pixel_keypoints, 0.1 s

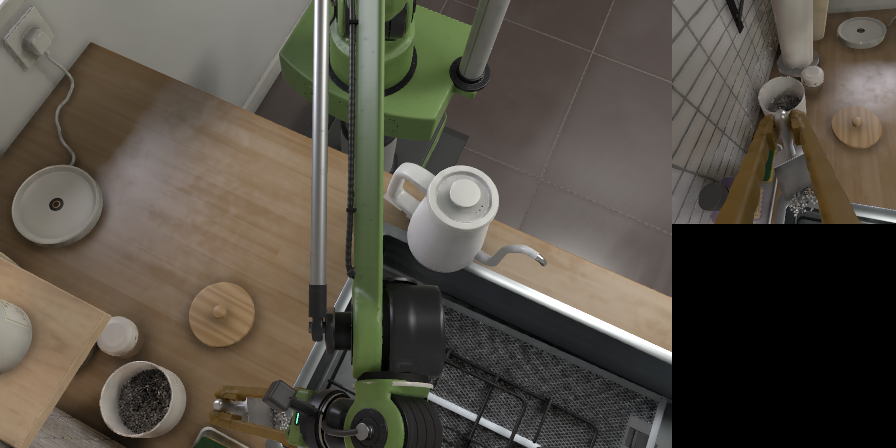R -139 231 746, -77 9 63, 17 -92 34, 11. Camera 1004, -1 -35 -94

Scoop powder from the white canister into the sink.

R472773509407782517410758512
